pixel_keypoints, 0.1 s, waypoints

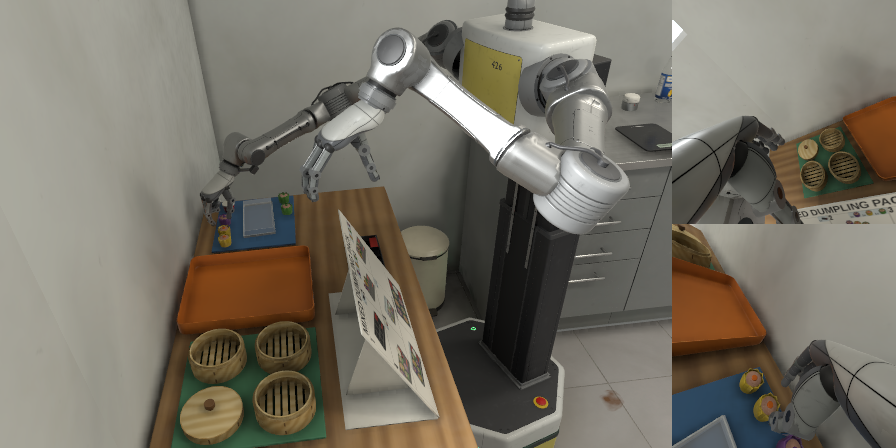R -359 -17 1611, 4 84 54, -78 37 -51, 23, tips 14 23 134, 16 78 135, 7 47 80, -11 43 71. L 10 -77 920, 6 84 55, 92 -26 29, 104, tips 9 10 133, 25 -112 135, 7 -113 135, -11 -113 131. Base. Camera 1769, -6 -84 -55

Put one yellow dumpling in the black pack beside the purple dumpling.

R379443502393489504378497501t500497500i500503500m500500500r500500499 L501340500536423500473447500 B500500500
